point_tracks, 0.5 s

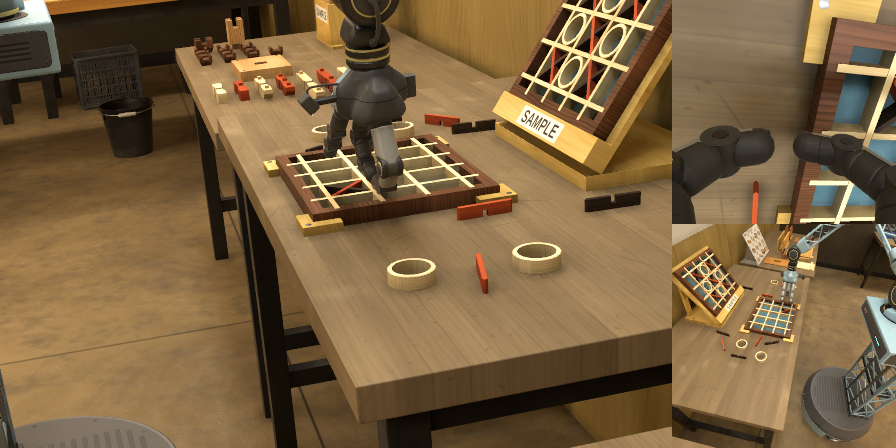R 57 -59 1454, 8 89 44, -30 -40 87, 13, tips 0 -19 158, 30 123 158, 0 17 160, -30 125 157. Camera 508, -9 -94 -34
0: (369.9, 102.1, 1.401)
1: (379.0, 186.0, 1.440)
2: (371.4, 177.5, 1.468)
3: (0.000, -0.019, 0.158)
4: (0.030, 0.123, 0.158)
5: (0.000, 0.017, 0.160)
6: (-0.030, 0.125, 0.157)

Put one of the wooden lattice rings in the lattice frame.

0: (401.0, 133.0, 1.271)
1: (406.3, 225.5, 1.306)
2: (413.7, 214.5, 1.334)
4: (0.030, 0.125, 0.156)
6: (-0.030, 0.124, 0.158)
